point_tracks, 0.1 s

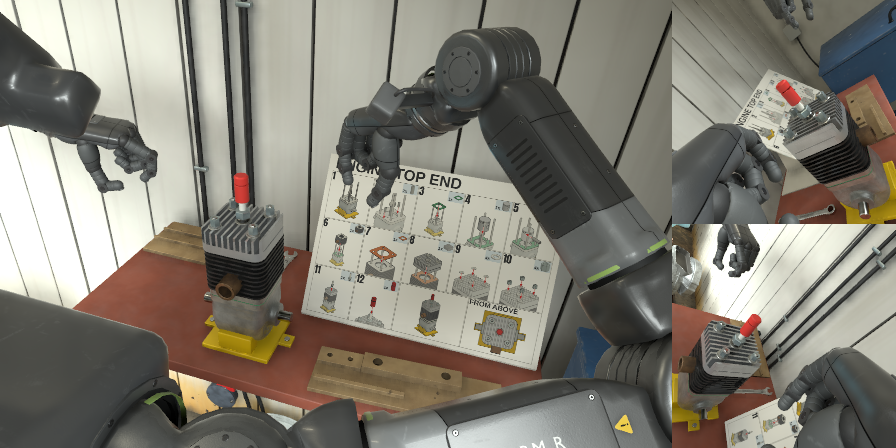R 31 -47 620, -16 76 63, -60 -58 56, 20, tips 16 22 124, 15 71 125, 6 43 74, -10 40 66, -22 39 59. L -312 -58 780, 33 80 50, -95 29 16, 17, tips 17 -24 106, 17 -69 108, 6 -44 74, -10 -40 66, -21 -39 59. Base. Camera 633, 5 -85 -52
0: (380.7, 95.9, 0.545)
1: (370.3, 193.7, 0.609)
2: (350.3, 176.5, 0.631)
3: (0.016, 0.022, 0.124)
4: (0.015, 0.071, 0.125)
5: (0.006, 0.043, 0.074)
6: (-0.010, 0.040, 0.066)
7: (-0.022, 0.039, 0.059)
10: (91.3, 116.1, 0.720)
11: (124.5, 189.6, 0.783)
12: (145.5, 182.5, 0.777)
13: (0.017, -0.024, 0.106)
14: (0.017, -0.069, 0.108)
15: (0.006, -0.044, 0.074)
16: (-0.010, -0.040, 0.066)
17: (-0.021, -0.039, 0.059)
base: (0.000, 0.000, 0.000)

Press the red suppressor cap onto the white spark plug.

0: (380.9, 96.0, 0.545)
1: (370.5, 193.8, 0.609)
2: (350.4, 176.5, 0.632)
5: (0.006, 0.043, 0.075)
7: (-0.021, 0.039, 0.059)
10: (107.3, 121.8, 0.739)
11: (136.9, 193.2, 0.802)
12: (156.3, 187.6, 0.796)
13: (0.017, -0.025, 0.106)
14: (0.017, -0.068, 0.108)
15: (0.006, -0.044, 0.075)
16: (-0.011, -0.040, 0.066)
17: (-0.021, -0.040, 0.059)
